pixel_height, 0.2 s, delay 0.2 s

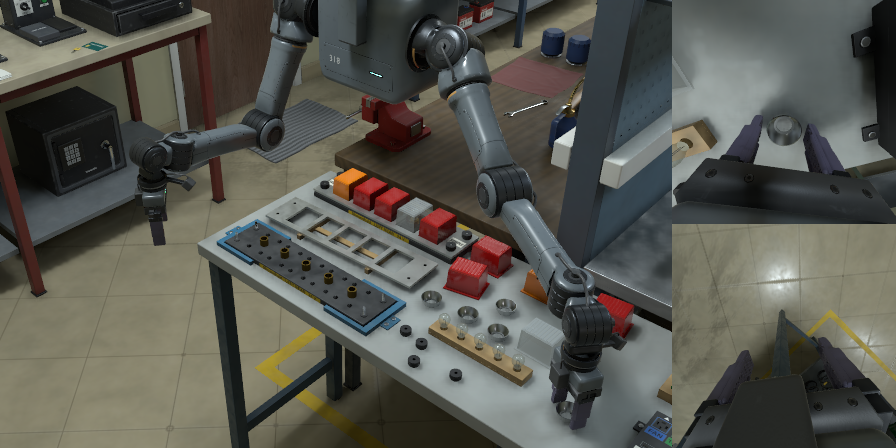R -448 1126 1642, 0 100 0, -13 0 99, 94. L 421 1133 1045, 0 100 0, 28 0 -96, 58. Base. Camera 1154, -1 56 83, 100 1 0

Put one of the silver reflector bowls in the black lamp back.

R159228028 L568408021500500500485
